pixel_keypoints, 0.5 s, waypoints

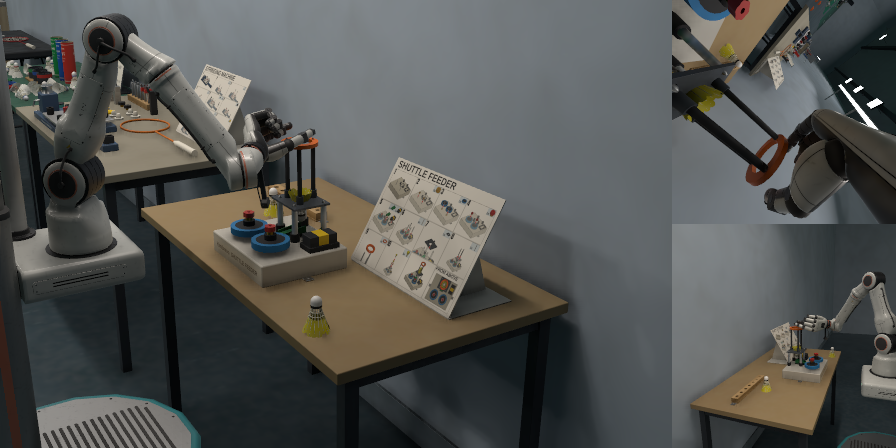R -102 -242 2187, 77 -39 50, -62 -27 74, 48, tips 21 18 177, 21 114 178, 9 62 105, -14 57 93, -30 56 83. Base. Camera 875, 0 -94 -35

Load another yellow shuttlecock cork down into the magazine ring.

R421379493464358500448353495t500501500i500499500m500500500r500500499l501499500 B500500500
